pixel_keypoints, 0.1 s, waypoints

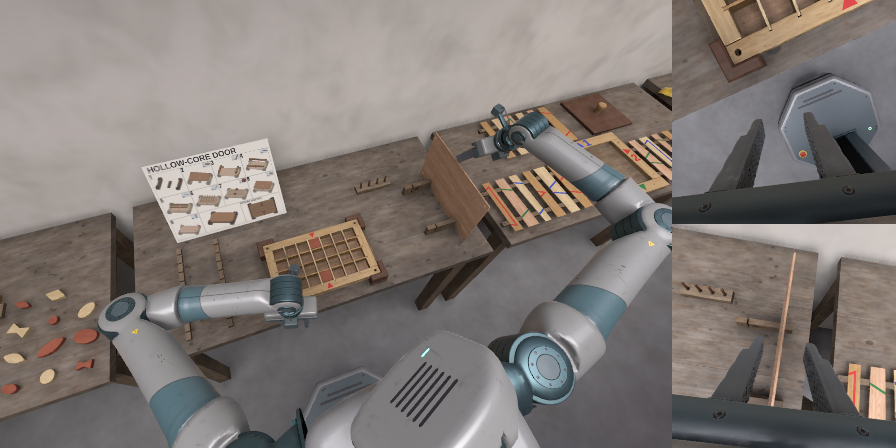R 440 -226 1077, -19 5 98, 94 -28 20, 50. L -116 289 941, -2 52 85, 100 -5 5, 49. Base. Camera 1904, 2 -52 -85

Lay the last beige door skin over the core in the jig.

R652387512621405512636399510 L456628500 B500500500
